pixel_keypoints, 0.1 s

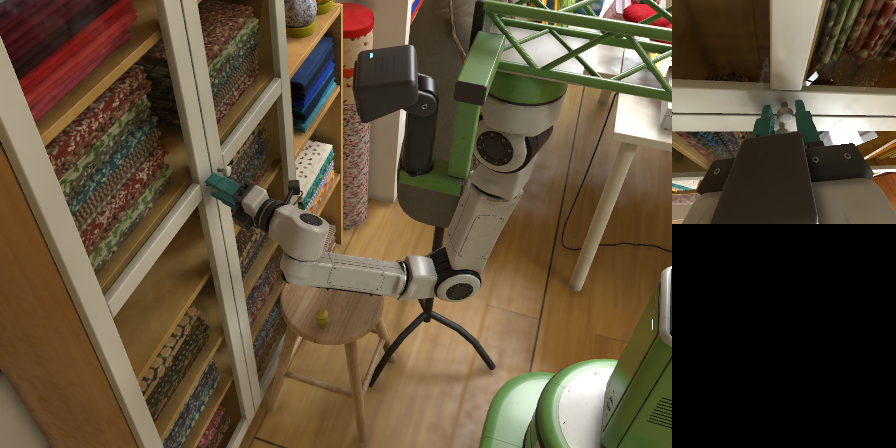R -241 -76 1360, -83 -44 35, -9 -51 -85, 32. Camera 1929, -1 -71 -71

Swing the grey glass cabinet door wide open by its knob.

R427480500383447491379439510
